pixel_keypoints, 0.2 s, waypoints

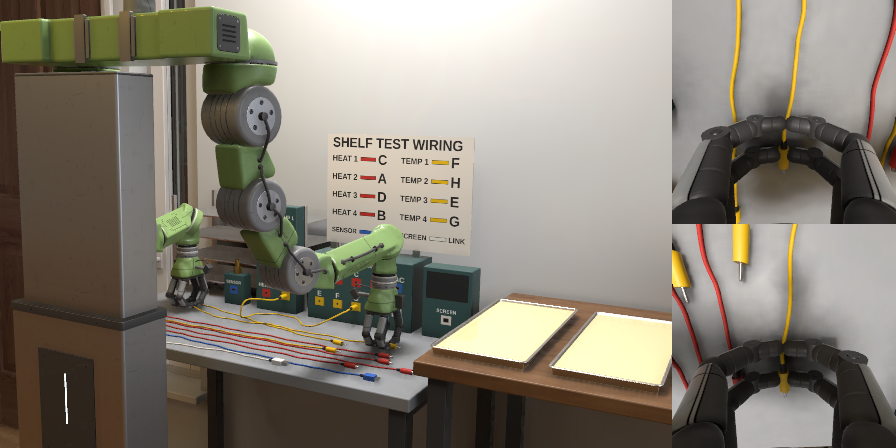R 111 294 1781, -1 99 15, 53 -12 84, 0, tips 19 -7 131, 18 6 130, -18 10 129, -18 -11 129. L -417 237 2120, -1 99 15, -59 12 -80, 0, tips 19 8 131, 18 -5 131, -18 -10 129, -18 11 129. Base. Camera 1351, 1 -99 -14

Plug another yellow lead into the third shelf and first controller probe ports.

R543598499542673498544669499t500509494i500485490m500488493r500513493 L355548493352611495358610494t500491494i500514491m500512493r500488493 B500500500
